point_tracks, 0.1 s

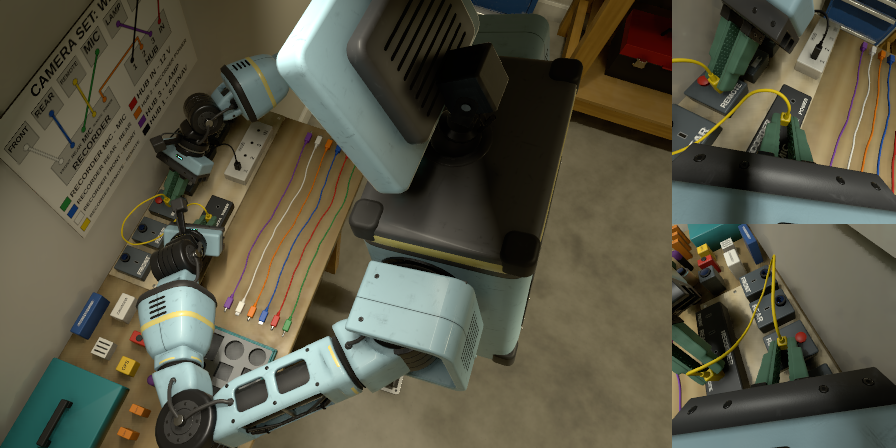R -367 -59 1180, -44 81 38, -81 -54 22, 12. L -279 -5 1159, 5 -36 93, 99 10 -1, 12. Base. Camera 1113, 3 -42 -91
0: (187.9, 149.7, 1.135)
1: (175.0, 200.2, 1.177)
2: (164.4, 192.5, 1.184)
10: (190.2, 242.5, 1.047)
11: (214.2, 221.5, 1.159)
12: (199.7, 219.9, 1.159)
base: (0.000, 0.000, 0.000)

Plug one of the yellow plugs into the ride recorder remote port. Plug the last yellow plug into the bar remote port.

0: (187.5, 150.8, 1.138)
1: (173.5, 199.7, 1.182)
2: (166.9, 195.0, 1.187)
10: (190.4, 242.3, 1.050)
11: (211.8, 221.9, 1.162)
12: (202.8, 220.9, 1.163)
